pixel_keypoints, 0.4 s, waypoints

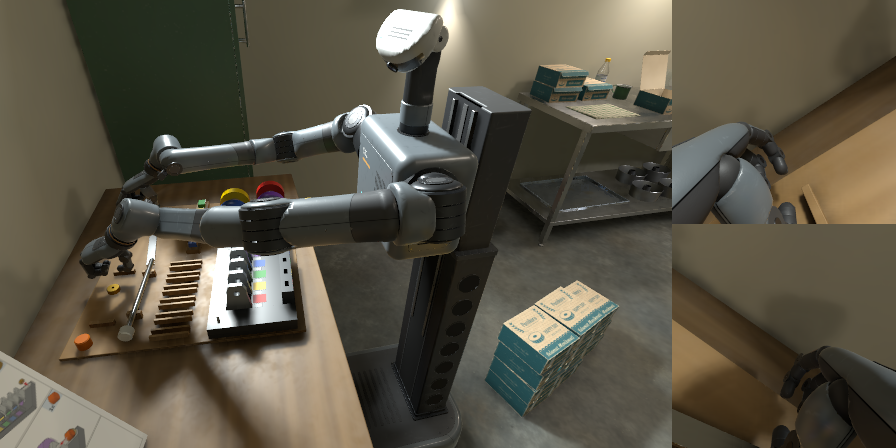R -605 -39 1173, -7 86 51, -98 3 -18, 16, tips 18 24 107, 26 69 109, 6 44 75, -13 40 67. L -556 117 936, -11 73 68, 98 -2 18, 16, tips 17 -23 108, 26 -69 109, 6 -44 75, -13 -40 67. Base. Camera 673, 2 -83 -56

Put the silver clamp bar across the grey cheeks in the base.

R310418538324469538309470533t500500500i500500500m500500500r500499500 L287498545305548540293550540t500500500i500500500m500500500r500500500 B500500500
